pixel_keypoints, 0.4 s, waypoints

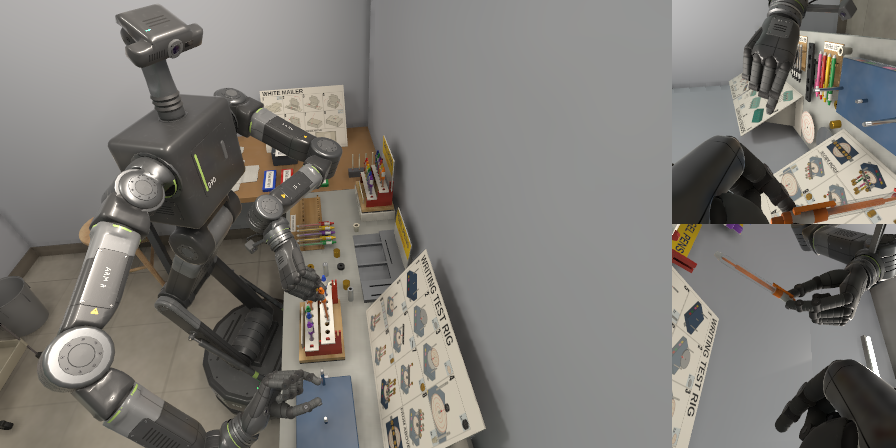R -42 325 679, 98 -12 -17, -5 -92 39, 9, tips 15 30 124, 16 64 125, 6 44 74, -10 41 66, -21 39 60. L -36 157 805, 78 53 34, 13 -66 74, 2, tips 15 -34 124, 16 -57 125, 7 -45 62, -10 -42 56, -22 -42 51. Base. Camera 928, -4 -74 -67

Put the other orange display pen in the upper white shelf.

R420750501478762499478733503t500500500i499500500m500500500r500500500l500500500 L443574529485606524485615531t501488496i502510496m500500500r500500500l500500500 B500500500
